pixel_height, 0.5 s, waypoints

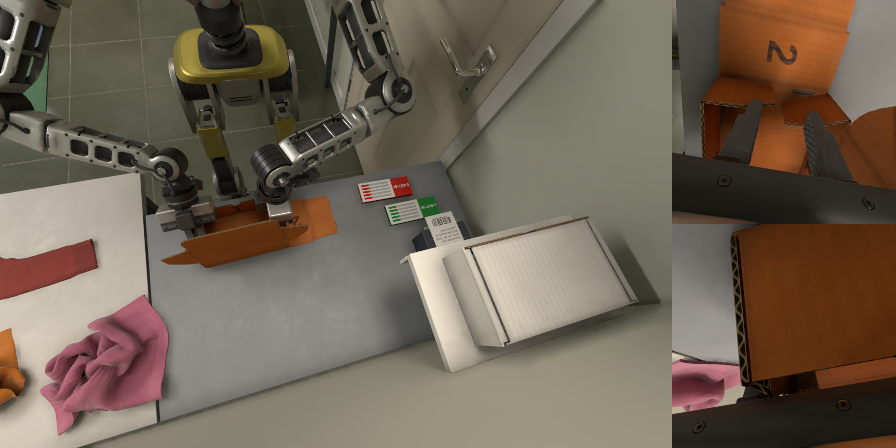R -242 726 190, 19 73 -65, 96 0 28, 9. L -61 687 262, 1 100 -9, 26 -9 -96, 39. Base. Camera 757, 10 93 34, 99 -11 0

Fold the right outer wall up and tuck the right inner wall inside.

R204252008502501500504 L280217051504500499502 B500500500
